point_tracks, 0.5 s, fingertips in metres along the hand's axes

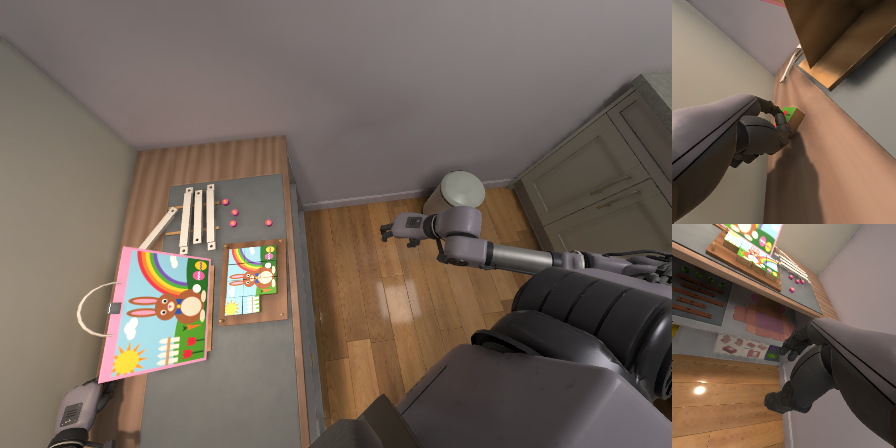R 191 52 766, 0 36 93, -94 -30 12, 60, tips 15 9 124, 24 84 125, 5 84 125, -11 40 66, -27 38 59. L -634 446 702, -25 9 97, 14 99 -6, 0, tips 33 -78 94, 27 -112 121, 5 -40 64, -11 -37 58, -27 -36 54. Base. Head -39 69. Camera 828, 0 -36 -93
0: (407.3, 226.2, 0.654)
1: (409.4, 243.9, 0.761)
2: (384.2, 235.8, 0.771)
3 thumb: (0.015, 0.009, 0.124)
4 index: (0.024, 0.084, 0.125)
5 middle: (0.005, 0.084, 0.125)
6 ring: (-0.011, 0.040, 0.066)
7 little: (-0.027, 0.038, 0.059)
10: (79.7, 406.5, 0.586)
11: (111.8, 383.6, 0.701)
12: (111.1, 376.4, 0.702)
13 thumb: (0.033, -0.078, 0.094)
14 index: (0.027, -0.112, 0.121)
15 middle: (0.005, -0.040, 0.064)
16 ring: (-0.011, -0.037, 0.058)
17 little: (-0.027, -0.036, 0.054)
base: (0.000, 0.000, 0.000)
head: (-0.687, 1.199)

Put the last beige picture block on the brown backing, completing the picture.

0: (407.5, 226.2, 0.654)
1: (409.6, 244.0, 0.761)
2: (384.3, 235.9, 0.771)
4 index: (0.024, 0.084, 0.126)
5 middle: (0.005, 0.085, 0.125)
10: (74.2, 442.2, 0.563)
11: (108.5, 412.9, 0.678)
12: (107.9, 405.3, 0.679)
13 thumb: (0.032, -0.079, 0.094)
14 index: (0.026, -0.104, 0.123)
16 ring: (-0.011, -0.037, 0.059)
17 little: (-0.027, -0.036, 0.055)
